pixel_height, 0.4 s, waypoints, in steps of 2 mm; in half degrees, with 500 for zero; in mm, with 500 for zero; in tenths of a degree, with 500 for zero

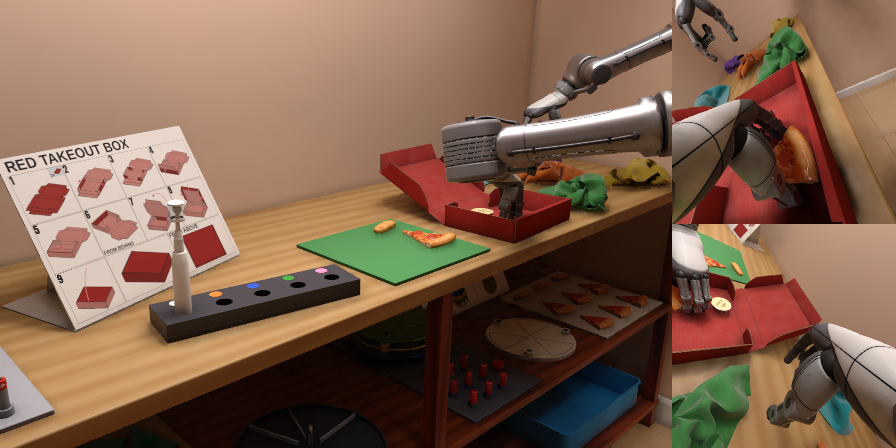R 553 327 1786, 0 100 0, -100 0 4, 46, tips 12 8 133, 16 94 135, 7 47 80, -11 43 71. L 412 462 1502, 1 100 1, -50 2 -87, 86, tips 10 0 134, 25 -101 136, 7 -103 135, -11 -101 131. Base. Camera 1360, 0 30 96, 100 0 0

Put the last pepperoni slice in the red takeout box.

R537144517500500500499t500500500m500500500r500500500 L509210465500500500498t500498500i500500500m500501500r500499500 B500500500
